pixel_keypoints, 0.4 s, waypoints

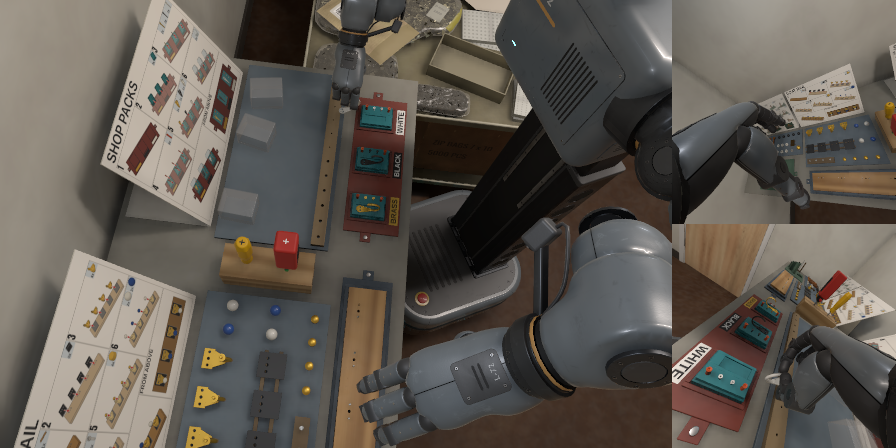R 36 -287 1215, -4 44 90, -21 87 -44, 0, tips 17 38 107, 24 50 109, 6 44 66, -13 41 59. L 90 155 525, -6 36 93, 94 -30 17, 96, tips 17 13 122, 29 -106 123, 6 -107 125, -18 -107 121. Base. Camera 1097, 6 -36 -93

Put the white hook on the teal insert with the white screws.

R530262497526314496523323496t501503498i500497498m500500500r500500500 L619708500 B500500500
